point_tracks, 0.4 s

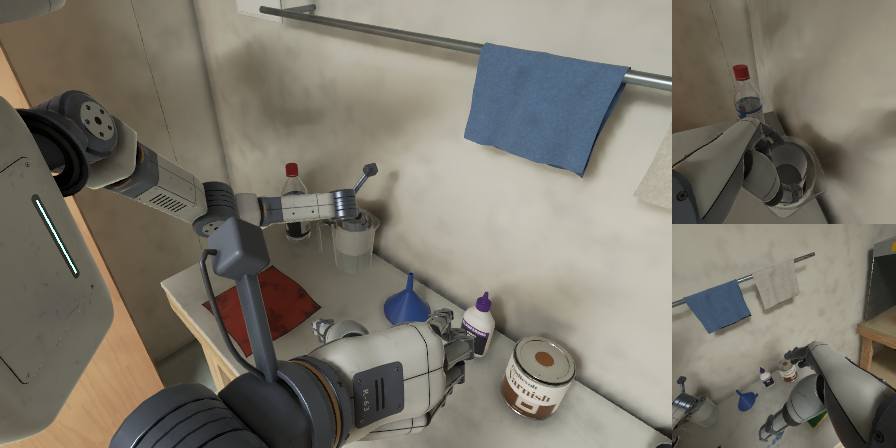R 44 95 381, 4 0 100, 100 -5 -4, 96, tips 15 -12 123, 21 106 124, 4 106 125, -13 107 122, -28 104 102. L 48 -20 1068, 47 41 78, 64 45 -62, 44, tips 14 -6 124, 15 -86 126, 6 -45 62, -10 -43 56, -22 -42 51. Camera 1659, -2 -81 -59
0: (397.2, 371.3, 0.261)
1: (320.4, 326.9, 0.383)
2: (445.3, 322.5, 0.379)
3: (0.015, -0.012, 0.123)
4: (0.021, 0.106, 0.124)
5: (0.004, 0.106, 0.125)
6: (-0.013, 0.107, 0.122)
7: (-0.028, 0.104, 0.102)
10: (331.4, 194.1, 0.974)
11: (361.7, 220.8, 1.048)
12: (345.4, 210.0, 1.088)
13: (0.014, -0.006, 0.124)
14: (0.015, -0.086, 0.126)
15: (0.006, -0.045, 0.062)
16: (-0.010, -0.043, 0.056)
17: (-0.022, -0.042, 0.051)

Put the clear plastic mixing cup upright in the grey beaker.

0: (397.1, 371.4, 0.261)
1: (320.3, 327.0, 0.383)
2: (445.2, 322.5, 0.378)
10: (329.8, 180.9, 0.950)
11: (362.7, 210.3, 1.020)
12: (342.7, 197.5, 1.068)
13: (0.015, 0.002, 0.124)
14: (0.015, -0.096, 0.126)
15: (0.006, -0.044, 0.069)
16: (-0.010, -0.043, 0.060)
17: (-0.022, -0.040, 0.055)
